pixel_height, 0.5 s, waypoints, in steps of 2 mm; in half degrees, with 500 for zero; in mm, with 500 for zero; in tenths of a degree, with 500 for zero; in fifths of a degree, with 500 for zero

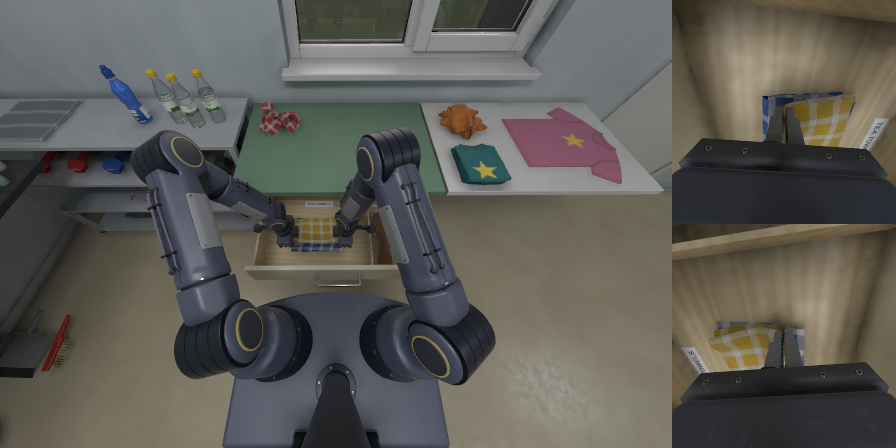R 29 814 387, -5 99 10, -1 10 -100, 3. L -175 814 388, 6 99 9, 1 -10 100, 4. Base. Head 0 60. Camera 1482, 0 87 50, 100 0 0

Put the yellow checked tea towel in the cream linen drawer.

R342244327501500500499 L292244327501499500498 B500500500
